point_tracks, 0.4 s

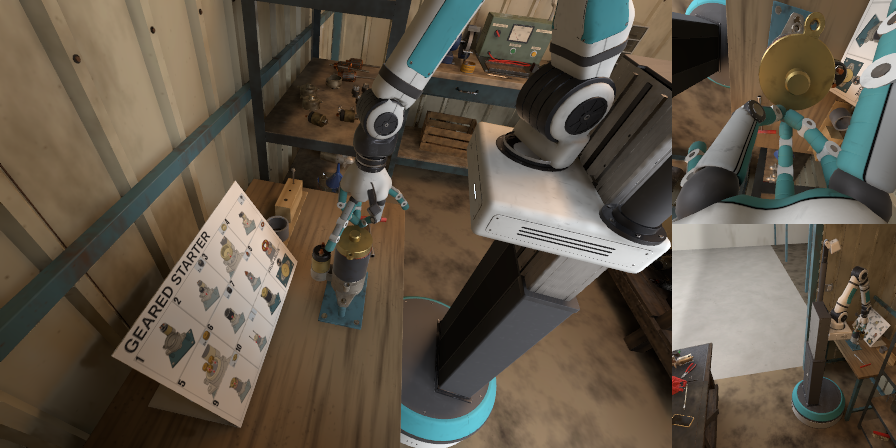R 53 -10 701, -9 71 70, -62 -59 52, 7, tips 0 -9 145, 117 -38 125, 9 0 140, -7 15 148, -112 -36 129. Camera 1498, 8 -71 -70
0: (366.7, 175.7, 0.617)
1: (362.2, 222.2, 0.694)
2: (354.4, 215.4, 0.707)
3: (0.000, -0.009, 0.145)
4: (0.117, -0.038, 0.125)
5: (0.009, 0.000, 0.140)
6: (-0.007, 0.015, 0.148)
7: (-0.112, -0.036, 0.129)

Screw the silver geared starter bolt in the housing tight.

0: (365.8, 175.7, 0.619)
1: (357.2, 221.7, 0.696)
2: (358.3, 215.8, 0.710)
3: (0.000, -0.003, 0.142)
5: (0.003, 0.003, 0.139)
